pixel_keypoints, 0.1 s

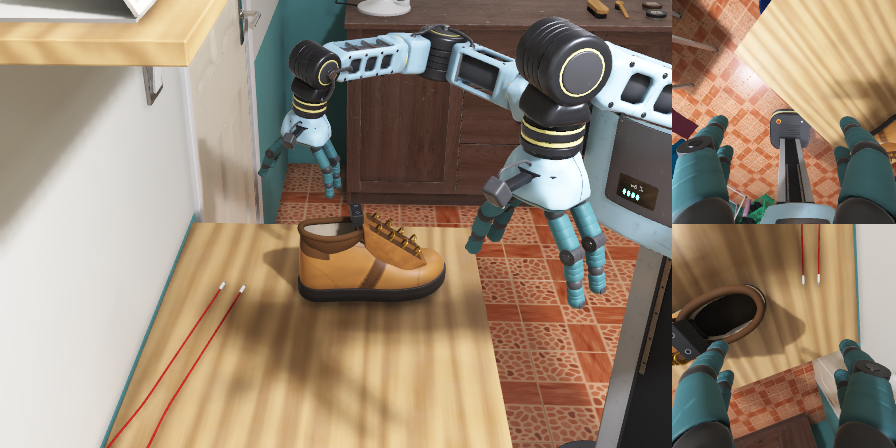R -65 -88 1445, -14 81 58, -93 -31 21, 112, tips 19 -66 131, 19 66 131, -19 66 131, -19 -66 131. L 209 40 838, 1 86 51, -66 -38 65, 112, tips 19 66 131, 19 -66 131, -19 -66 131, -19 66 131. Base. Camera 875, 0 -86 -51

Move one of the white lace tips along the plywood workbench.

R472341500497443500431412500t500500500i500500500m500500500r500500500 L711402499 B507476533
